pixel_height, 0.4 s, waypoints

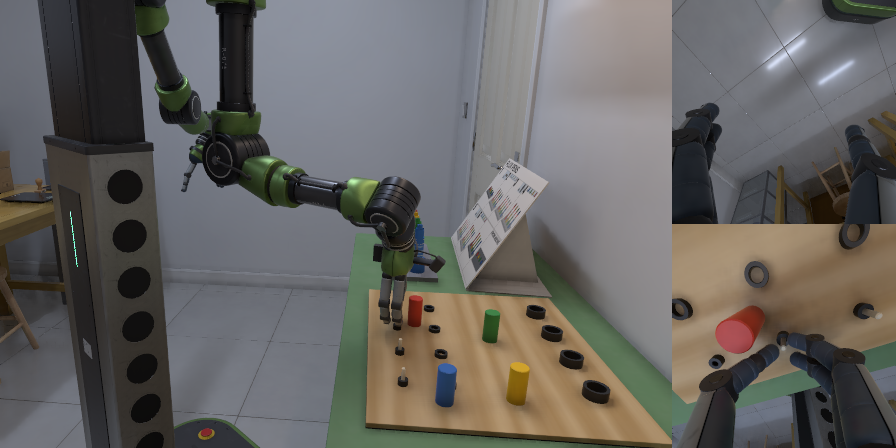R 119 395 817, -1 100 0, -34 0 -94, 9, tips 0 -14 145, 12 12 147, -12 13 147. L -491 335 1744, 0 100 0, -70 0 -71, 126, tips 0 75 145, 12 -74 147, -12 -74 147. Base. Camera 433, 1 26 97, 100 -2 0

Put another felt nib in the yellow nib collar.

R393314037500498499491t500504500i500495500m500495500 L202185098500500500500 B500500500
